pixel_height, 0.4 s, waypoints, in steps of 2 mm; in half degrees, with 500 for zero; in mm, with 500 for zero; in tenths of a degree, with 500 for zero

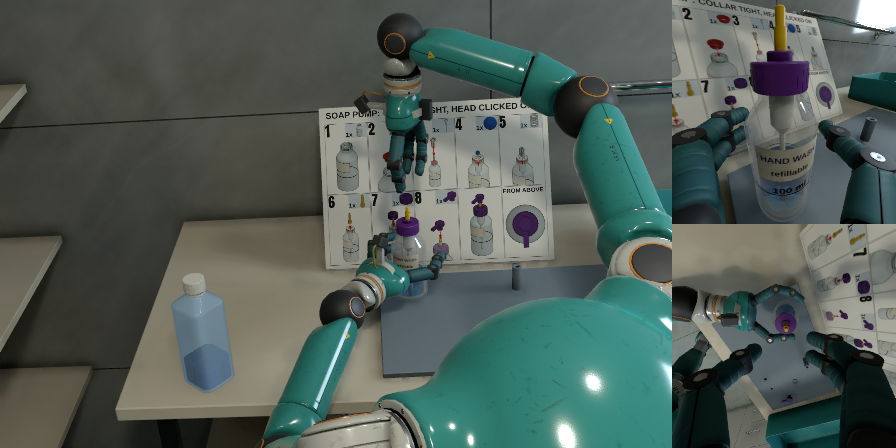R 63 724 1486, 0 100 0, 37 0 93, 49, tips 0 -33 145, 12 33 147, -12 32 147. L 71 880 1504, 54 5 84, 84 6 -54, 76, tips 0 48 145, 12 -46 146, -12 -46 146. Base. Camera 1768, -4 48 88, 100 7 0

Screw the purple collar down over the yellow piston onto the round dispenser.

R406173522500500500501t500500500i500500500m500500500 L405255447492500496501t500500500i500500500m500500500 B500500500
